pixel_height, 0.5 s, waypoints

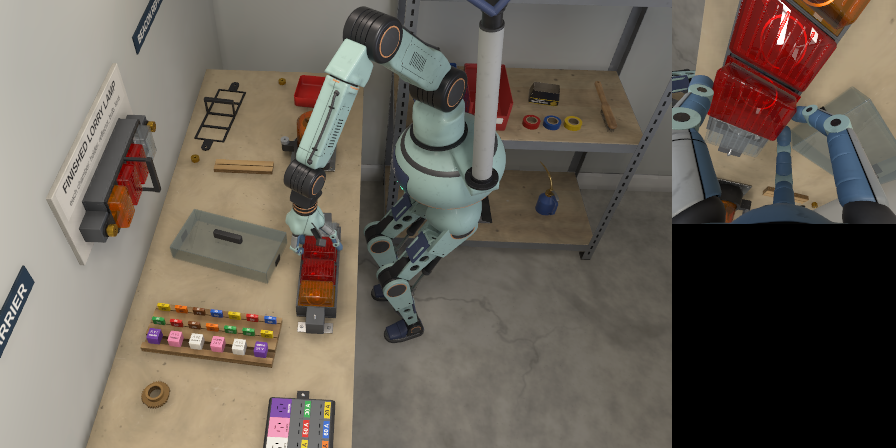R -77 1239 1002, -3 100 3, -100 -3 5, 65, tips 0 -88 143, 14 9 147, -15 9 147. Base. Camera 1323, 0 76 65, 100 0 0

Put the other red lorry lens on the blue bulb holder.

R305247073503500502485t500507503i496494497m504494497 B500500500
